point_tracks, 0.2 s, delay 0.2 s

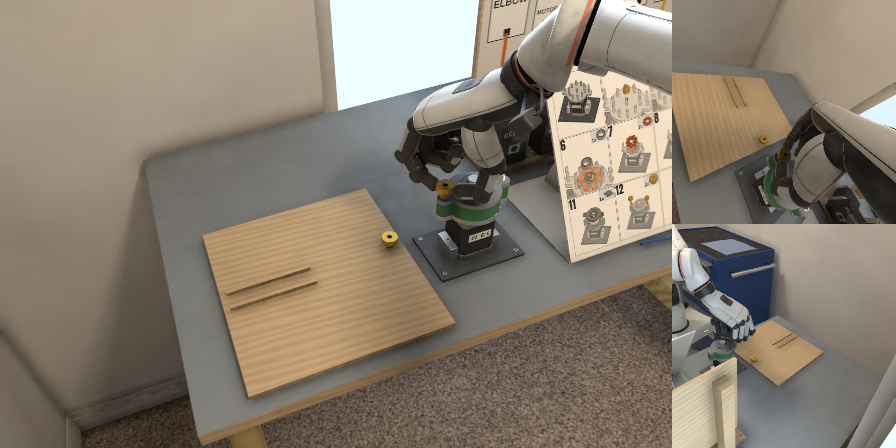R 154 -43 796, 8 73 67, -82 -34 46, 9, tips 24 44 154, 25 87 156, 9 61 103, -14 57 93, -30 55 84. Camera 635, -7 -74 -67
0: (450.1, 118.4, 0.715)
1: (454.3, 195.3, 0.790)
2: (435.6, 188.8, 0.803)
3: (0.024, 0.044, 0.154)
4: (0.025, 0.087, 0.156)
5: (0.009, 0.061, 0.103)
6: (-0.014, 0.057, 0.093)
7: (-0.030, 0.055, 0.084)

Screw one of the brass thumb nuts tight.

0: (451.6, 118.6, 0.712)
1: (450.7, 196.1, 0.787)
2: (441.7, 188.5, 0.800)
3: (0.026, 0.063, 0.147)
4: (0.028, 0.072, 0.149)
5: (0.009, 0.061, 0.096)
6: (-0.014, 0.057, 0.086)
7: (-0.029, 0.057, 0.078)
